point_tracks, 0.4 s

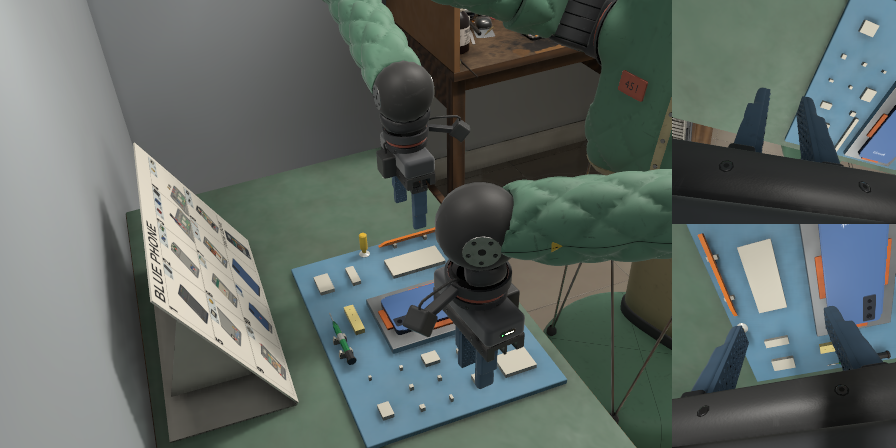R 120 -27 1144, 11 80 60, 30 54 -78, 70. L 164 168 825, 10 80 60, -40 -52 76, 26. Camera 829, -10 -80 -60
0: (405.3, 143.1, 1.073)
1: (398.3, 192.5, 1.180)
2: (419.6, 221.6, 1.109)
10: (476.4, 290.3, 0.754)
11: (463.8, 352.7, 0.843)
12: (485.6, 379.0, 0.808)

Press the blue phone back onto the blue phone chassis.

0: (402.2, 138.0, 1.078)
1: (395.4, 187.6, 1.185)
2: (416.4, 216.4, 1.115)
10: (476.0, 291.1, 0.754)
11: (463.5, 353.4, 0.843)
12: (485.3, 379.7, 0.808)
